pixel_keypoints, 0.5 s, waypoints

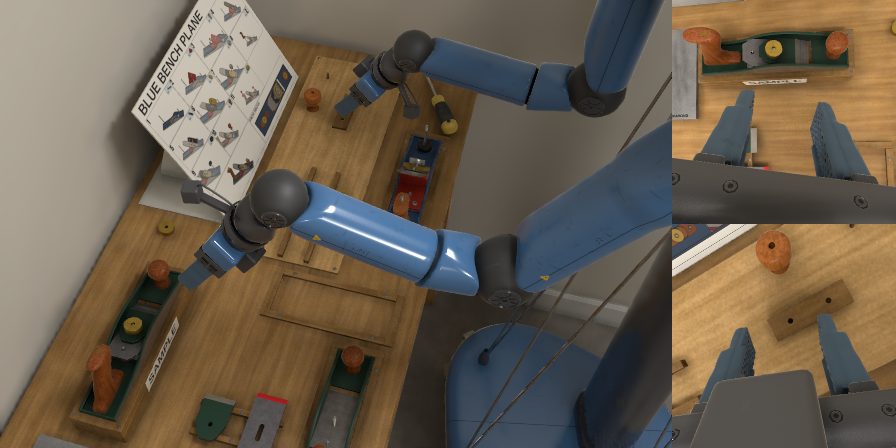R 32 -250 1676, -48 26 84, 57 -64 52, 56. L -198 63 1227, -56 43 71, 43 -58 70, 50. Base. Camera 1269, 0 -60 -80

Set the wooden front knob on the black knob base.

R517254516479310515498276514 L404511500 B500500500
